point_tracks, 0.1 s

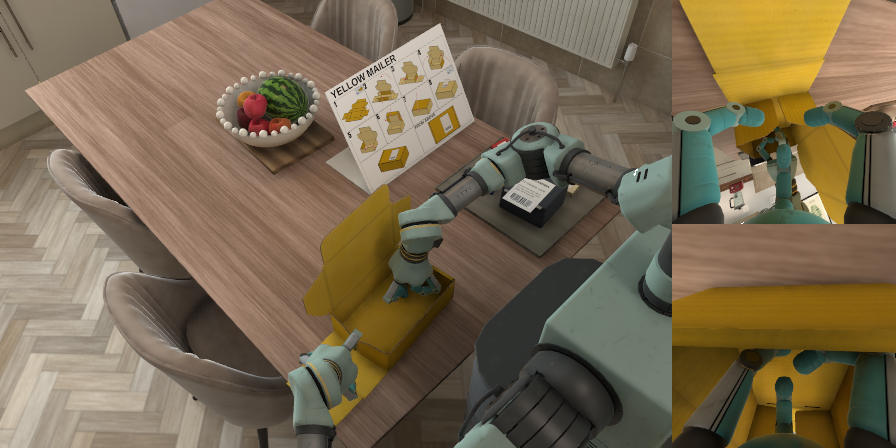R 157 159 1319, -4 66 75, 27 73 -62, 10, tips 0 1 145, 17 10 108, -16 9 108. L 11 267 1154, 19 2 98, -98 -7 19, 48, tips 0 32 133, 28 -16 132, -28 -16 133. Base. Camera 1127, -9 -65 -75
0: (410.7, 260.7, 1.229)
1: (401.2, 287.3, 1.329)
2: (405.8, 298.0, 1.310)
3: (0.000, 0.001, 0.145)
4: (0.017, 0.010, 0.108)
5: (-0.016, 0.009, 0.108)
10: (328.5, 370.6, 1.036)
11: (324.1, 354.7, 1.160)
12: (357.5, 358.8, 1.147)
13: (0.000, 0.032, 0.133)
14: (0.028, -0.016, 0.132)
15: (-0.028, -0.016, 0.133)
base: (0.000, 0.000, 0.000)

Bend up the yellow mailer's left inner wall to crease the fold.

0: (411.2, 265.7, 1.241)
1: (400.9, 289.0, 1.346)
2: (407.9, 305.2, 1.317)
3: (0.000, -0.025, 0.156)
5: (-0.016, 0.010, 0.108)
10: (322.9, 369.7, 1.034)
11: (316.0, 368.8, 1.154)
12: (349.3, 362.3, 1.147)
15: (-0.028, -0.016, 0.132)
